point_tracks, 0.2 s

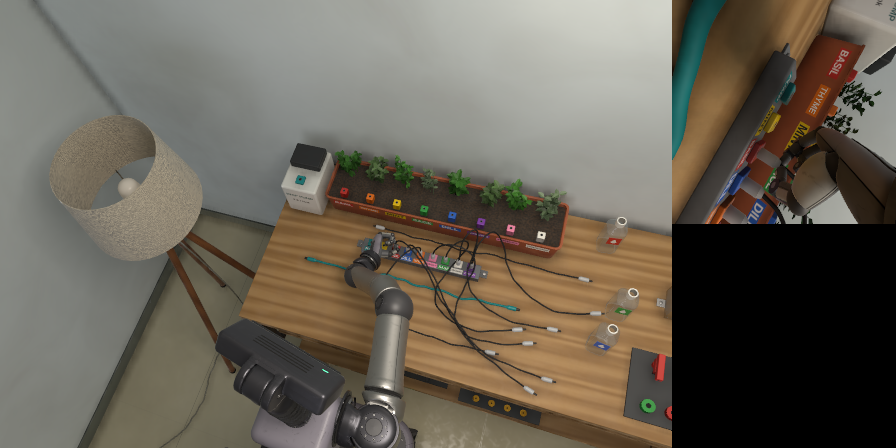R 191 59 1742, 92 -7 38, -26 -85 46, 0, tips 13 32 89, 16 45 91, 6 37 55, -8 35 49. Base. Camera 2460, -15 -44 -89
0: (362.1, 245.7, 1.696)
1: (398.5, 245.0, 1.737)
2: (396.5, 239.4, 1.746)
3: (0.013, 0.032, 0.089)
4: (0.016, 0.045, 0.091)
5: (0.006, 0.037, 0.055)
6: (-0.008, 0.035, 0.049)
base: (0.000, 0.000, 0.000)

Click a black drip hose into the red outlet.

0: (357.8, 245.2, 1.688)
1: (395.3, 246.8, 1.725)
2: (391.7, 236.7, 1.742)
3: (0.014, 0.019, 0.091)
4: (0.014, 0.060, 0.092)
5: (0.006, 0.036, 0.062)
6: (-0.008, 0.035, 0.055)
